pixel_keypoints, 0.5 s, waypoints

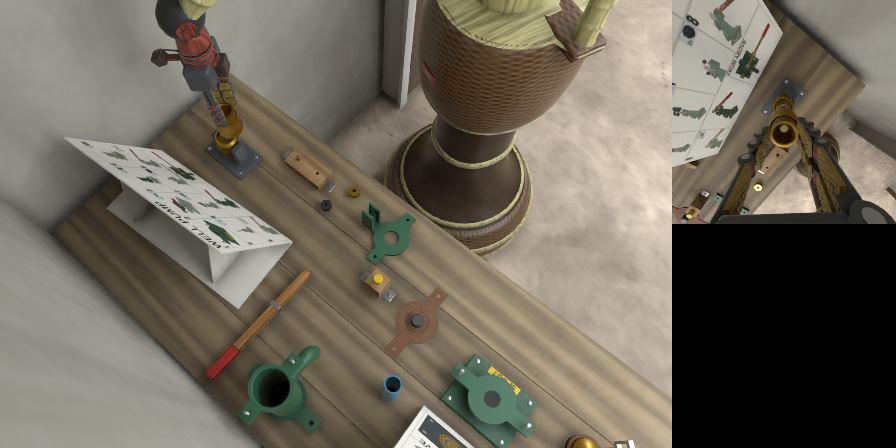R -243 -246 1191, 7 39 92, 4 -92 39, 41. Camera 1975, -6 -39 -92

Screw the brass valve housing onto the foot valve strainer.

R365288524379353523382323520
